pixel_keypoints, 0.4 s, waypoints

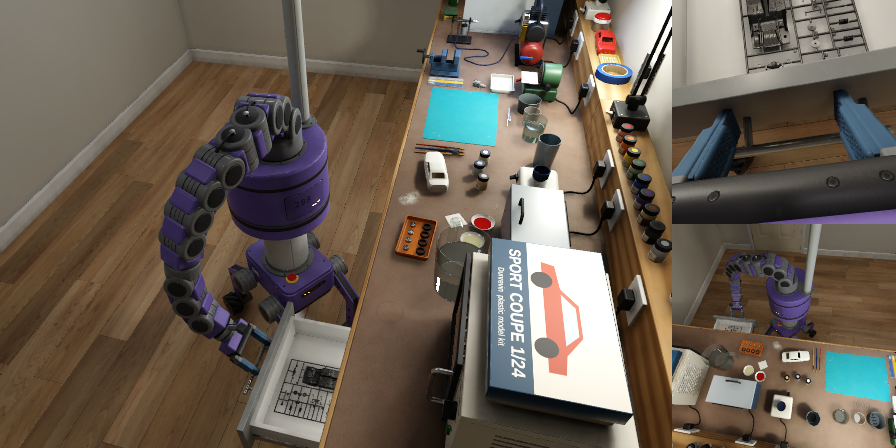R -216 385 1432, 69 63 37, -25 68 -69, 88. Base. Camera 1793, -3 -72 -69

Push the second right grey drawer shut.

R428673486465682486453731486 B500500500
